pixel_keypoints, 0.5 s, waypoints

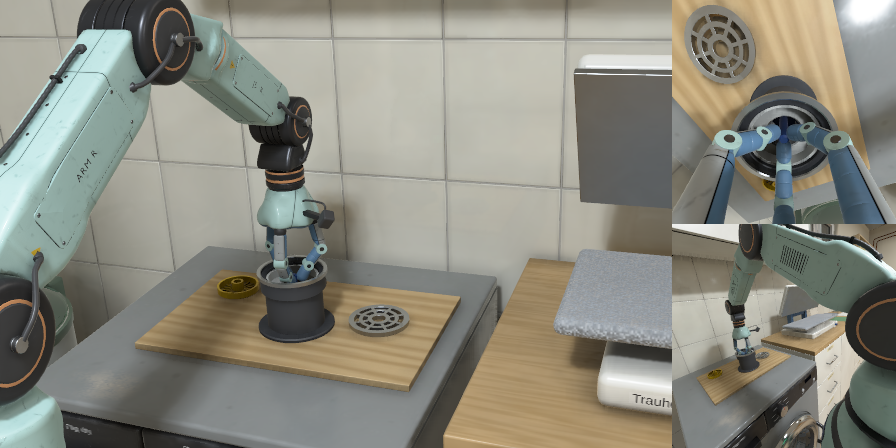R -68 80 1393, 6 93 35, -97 13 -19, 9, tips 0 -13 145, 11 6 145, -11 6 145. Base. Camera 681, -7 -93 -37

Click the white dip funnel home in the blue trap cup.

R451480503463584502450587504t500508497i490494495m510494495 B500500500
